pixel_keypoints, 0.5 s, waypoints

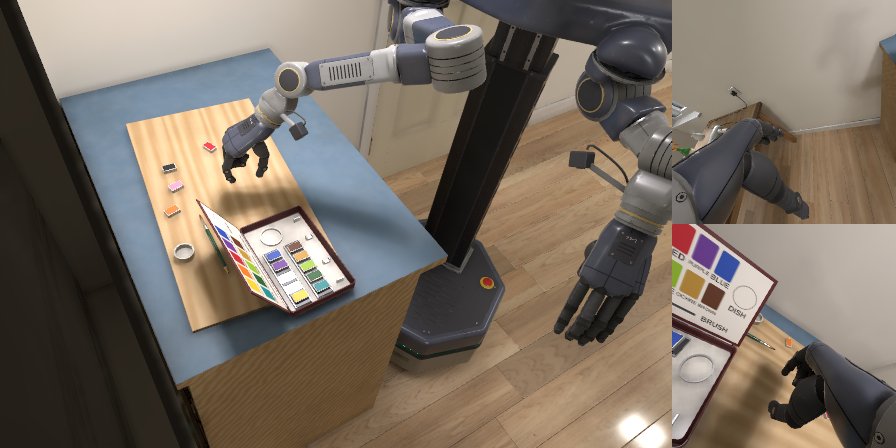R -191 -104 1102, -8 64 76, -93 23 -29, 26, tips 15 18 124, 15 76 125, 7 44 74, -10 40 66, -22 39 59. L 352 111 767, -8 64 77, 51 -63 58, 96, tips 15 12 123, 21 -106 124, 4 -106 125, -13 -107 122, -28 -104 102. Base. Camera 877, 8 -64 -76

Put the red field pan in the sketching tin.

R375288527393361517370355532t500500500i500500500m500500501r500500500l500500500 L775538500
